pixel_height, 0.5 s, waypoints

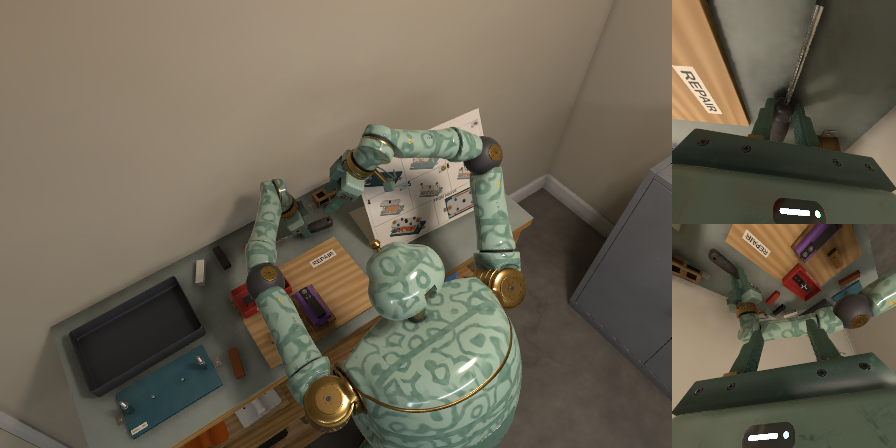R -76 940 793, -56 83 0, -3 -2 -100, 60. L -173 1248 932, 31 95 9, -36 3 93, 26. Base. Camera 1269, -5 79 61, 100 6 0

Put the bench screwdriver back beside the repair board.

R328198329500500500500 L305230015500500500490 B500500500
